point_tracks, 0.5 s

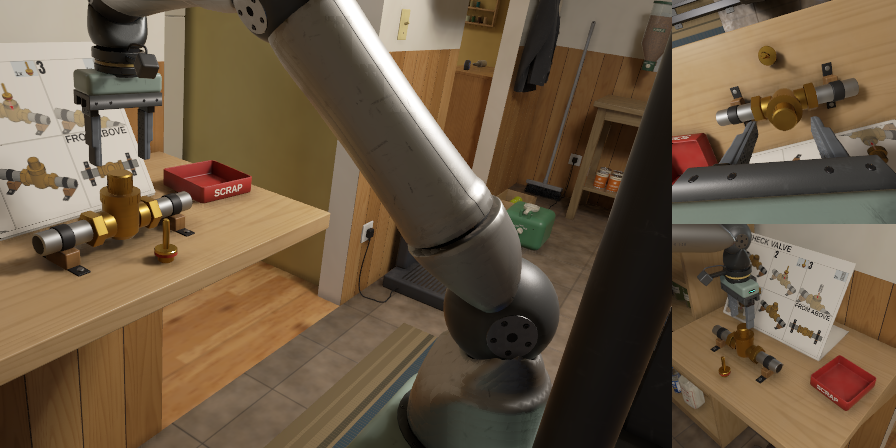R -321 -105 848, -13 91 38, -67 21 -72, 66. Camera 1297, 12 -92 -38
0: (117.8, 70.7, 0.802)
1: (145.7, 149.3, 0.879)
2: (91.5, 156.2, 0.817)

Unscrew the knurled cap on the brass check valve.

0: (117.8, 99.1, 0.818)
1: (142.2, 174.3, 0.891)
2: (95.5, 182.0, 0.837)
